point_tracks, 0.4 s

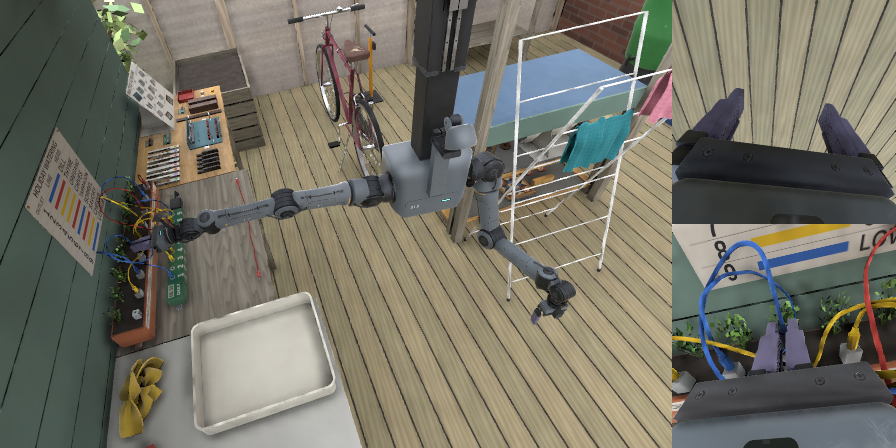R -739 82 1401, -95 31 -3, -24 -70 67, 11. L 892 400 1618, 9 67 74, 98 -21 8, 94. Base. Camera 1976, -9 -67 -74
0: (166.2, 235.3, 1.404)
1: (134.4, 248.5, 1.391)
2: (135.4, 242.2, 1.412)
10: (553.8, 302.2, 1.529)
11: (556.7, 313.8, 1.622)
12: (531.7, 319.8, 1.613)
base: (0.000, 0.000, 0.000)

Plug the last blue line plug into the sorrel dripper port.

0: (167.1, 236.6, 1.410)
1: (135.7, 248.6, 1.400)
2: (136.3, 244.6, 1.414)
10: (553.7, 302.2, 1.529)
11: (556.6, 313.8, 1.622)
12: (531.7, 319.9, 1.613)
